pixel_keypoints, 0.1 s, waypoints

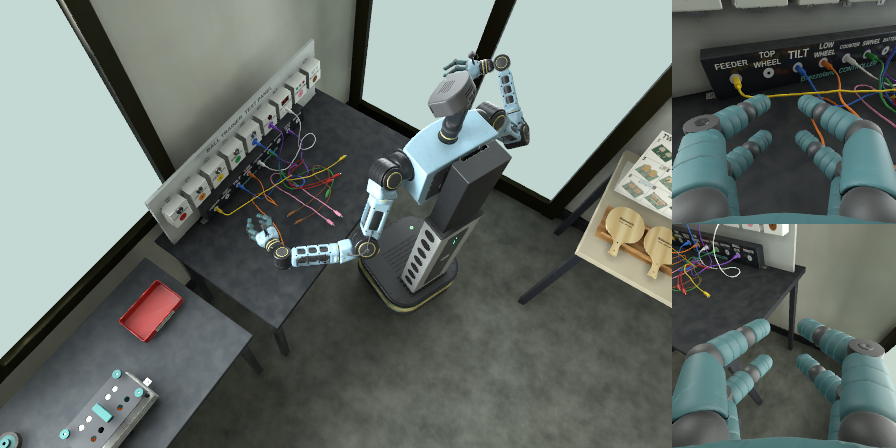R 480 -640 1997, -91 9 40, 11 -88 45, 22, tips 19 -19 131, 19 19 131, -19 19 131, -19 -19 131. L -313 -8 1822, -54 -60 59, 83 -48 27, 22, tips 19 19 131, 19 -19 131, -19 -19 131, -19 19 131. Base. Camera 1731, 3 -45 -89

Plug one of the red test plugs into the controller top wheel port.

R639267500610282500610271500t500500500i500499500m500501500r500500500 L442528497440491500427497501m500499500r500501500 B500500499
